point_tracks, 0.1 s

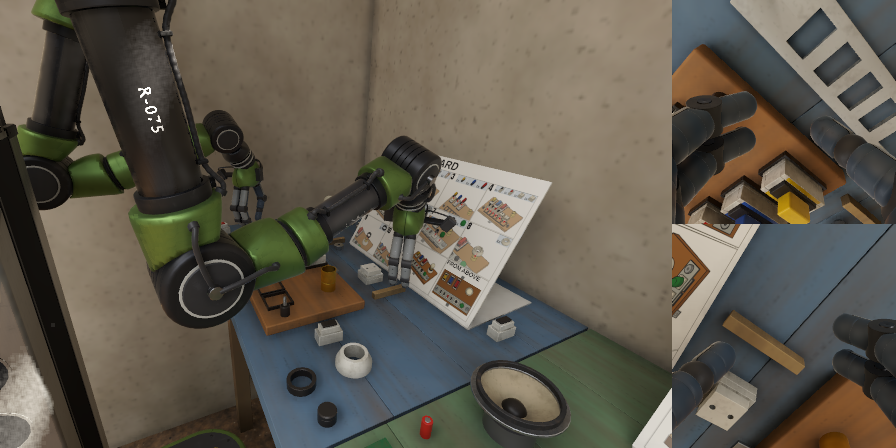R 133 93 691, -3 93 36, -33 33 -88, 57, tips 0 -38 145, 12 36 147, -12 36 147. L -217 -15 898, 3 95 32, 37 -31 87, 31, tips 0 24 145, 12 -24 147, -12 -24 147. Base. Camera 1226, 3 -93 -36
0: (408.1, 212.7, 0.648)
1: (404.5, 261.1, 0.725)
2: (398.4, 278.2, 0.658)
3: (0.000, -0.038, 0.145)
4: (0.012, 0.036, 0.147)
5: (-0.012, 0.036, 0.147)
10: (246.3, 171.5, 0.860)
11: (257.1, 214.6, 0.921)
12: (245.5, 220.4, 0.876)
13: (0.000, 0.024, 0.145)
14: (0.012, -0.024, 0.147)
15: (-0.012, -0.024, 0.147)
base: (0.000, 0.000, 0.000)

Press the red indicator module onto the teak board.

0: (408.1, 212.7, 0.648)
1: (404.5, 261.1, 0.725)
2: (398.3, 278.3, 0.657)
3: (0.000, -0.037, 0.145)
4: (0.012, 0.036, 0.146)
10: (243.9, 170.6, 0.879)
11: (252.7, 212.1, 0.945)
12: (244.8, 218.4, 0.897)
13: (0.000, 0.025, 0.146)
14: (0.012, -0.025, 0.147)
15: (-0.012, -0.025, 0.147)
